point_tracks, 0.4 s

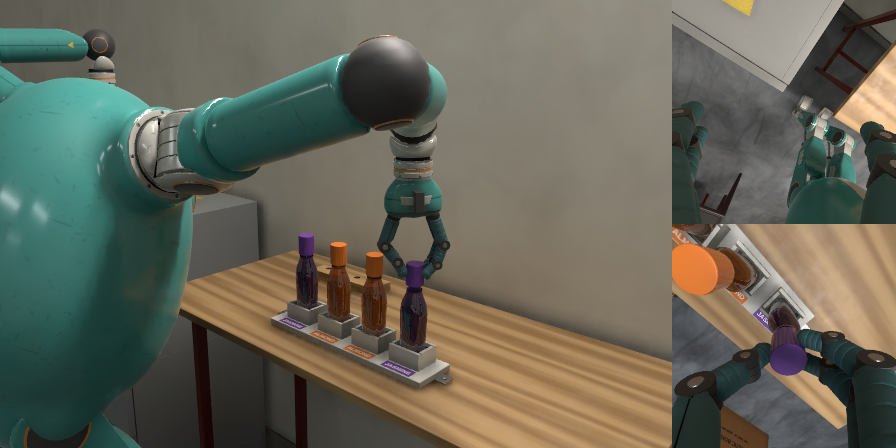R 124 70 987, 4 97 25, 99 -6 10, 19, tips 0 -17 145, 12 19 146, -12 19 146. L -536 -176 1447, 0 97 26, 97 7 -24, 126, tips 0 75 145, 12 -74 147, -12 -74 147. Base. Camera 501, 0 -97 -26
0: (412.0, 193.3, 0.957)
1: (400.4, 267.5, 0.985)
2: (424.1, 265.8, 0.989)
3: (0.000, -0.017, 0.145)
4: (0.012, 0.019, 0.146)
5: (-0.012, 0.019, 0.146)
10: (102.3, 95.8, 1.417)
11: (134.7, 149.1, 1.430)
12: (80.1, 146.8, 1.465)
13: (0.000, 0.075, 0.145)
14: (0.012, -0.074, 0.147)
15: (-0.012, -0.074, 0.147)
base: (0.000, 0.000, 0.000)

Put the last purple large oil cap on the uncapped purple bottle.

0: (413.9, 194.2, 0.962)
1: (407.1, 265.9, 1.000)
2: (418.7, 269.1, 0.982)
3: (0.000, -0.001, 0.139)
4: (0.012, 0.008, 0.142)
5: (-0.012, 0.005, 0.142)
10: (102.5, 95.9, 1.417)
11: (134.9, 149.2, 1.430)
12: (80.3, 146.8, 1.465)
